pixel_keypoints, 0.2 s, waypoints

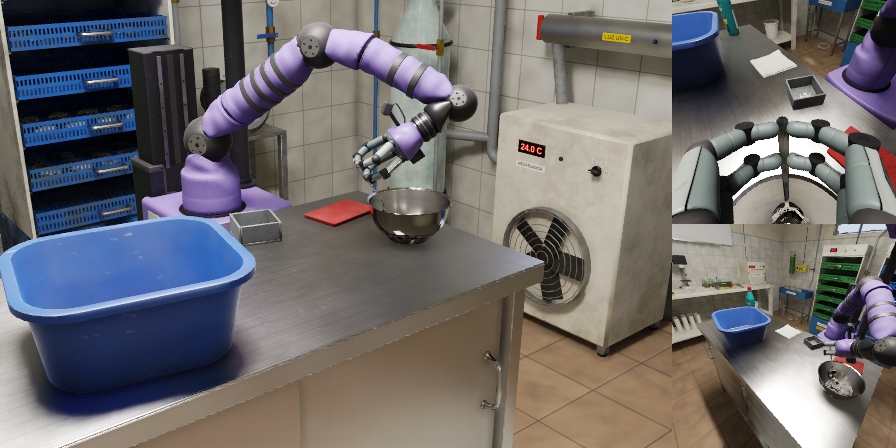R 47 -108 1620, -82 56 8, -13 -33 94, 6, tips 18 -12 130, 18 11 130, -18 10 131, -18 -10 131. Camera 619, -1 -94 -35

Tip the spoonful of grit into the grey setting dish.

R571387505523436506522433502t500508495i499488493m499486491r499514491
